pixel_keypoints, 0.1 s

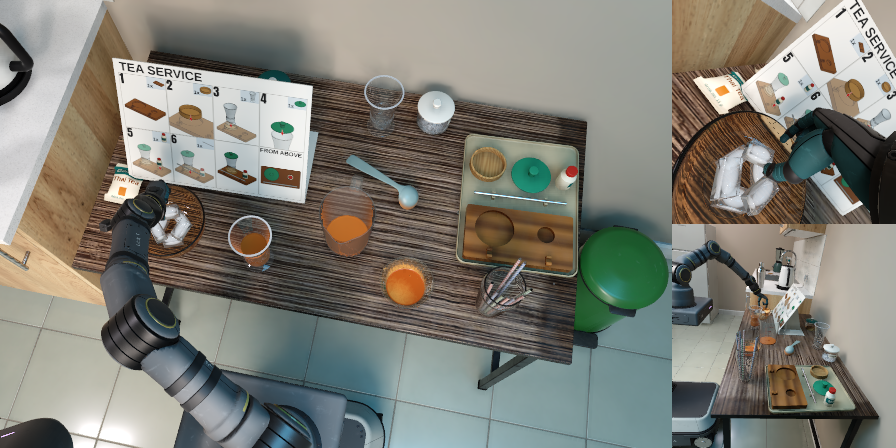R -377 -39 1386, 2 36 93, 6 -93 36, 23, tips 13 15 104, 13 64 105, 5 37 62. Base. Camera 1363, -1 -37 -93

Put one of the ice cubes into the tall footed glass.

R308436506325484505327457505t500500500i500500500m500500500 B500500500
